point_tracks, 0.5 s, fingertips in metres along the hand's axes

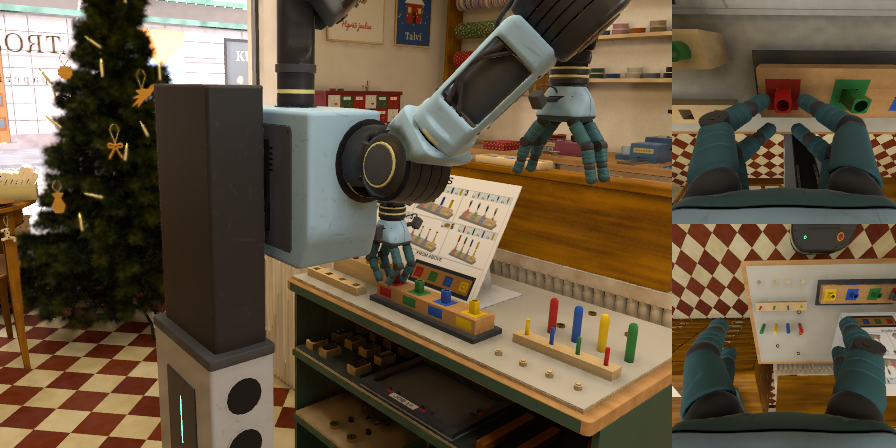R 366 -89 958, -2 97 23, -61 -19 77, 112, tips 19 -66 131, 19 66 131, -19 66 131, -19 -66 131. L 122 117 1312, -1 97 23, 61 18 -77, 27, tips 19 21 131, 19 -22 131, -19 -17 130, -19 16 130. Base. Camera 481, 1 -97 -23
0: (566.2, 93.7, 0.931)
1: (596.8, 173.7, 0.907)
2: (524.0, 164.2, 1.009)
3 thumb: (0.019, -0.066, 0.131)
4 index: (0.019, 0.066, 0.131)
5 middle: (-0.019, 0.066, 0.131)
6 ring: (-0.019, -0.066, 0.131)
10: (390.9, 223.1, 1.285)
11: (396.4, 277.8, 1.294)
12: (382.2, 272.6, 1.330)
13 thumb: (0.019, 0.021, 0.131)
14 index: (0.019, -0.022, 0.131)
15 middle: (-0.019, -0.017, 0.130)
16 ring: (-0.019, 0.016, 0.130)
base: (0.000, 0.000, 0.000)

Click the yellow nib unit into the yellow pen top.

0: (566.1, 93.7, 0.931)
1: (596.7, 173.7, 0.907)
2: (523.9, 164.1, 1.009)
10: (391.1, 217.4, 1.282)
11: (396.6, 272.3, 1.291)
12: (382.5, 267.2, 1.327)
13 thumb: (0.019, 0.022, 0.131)
15 middle: (-0.019, -0.021, 0.131)
16 ring: (-0.019, 0.021, 0.131)
